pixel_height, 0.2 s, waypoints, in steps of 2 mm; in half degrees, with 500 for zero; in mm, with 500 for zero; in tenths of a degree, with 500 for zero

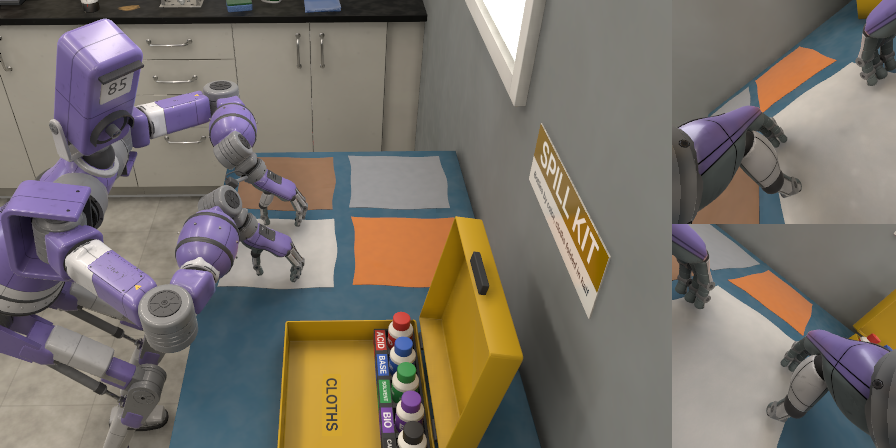R -138 1013 1115, 0 100 0, 100 0 1, 60, tips 15 10 124, 21 84 125, 4 85 125, -12 85 122. L -137 1014 1299, 0 100 0, -100 0 -1, 60, tips 15 -10 124, 21 -84 126, 4 -85 125, -12 -85 122. Base. Camera 1838, 0 62 78, 100 0 0

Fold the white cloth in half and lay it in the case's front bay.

R276270411500500500501t500500500i500500500m500500500r500500500 L281220411500500500501t500500500i500500500m500500500r500500500 B500500500
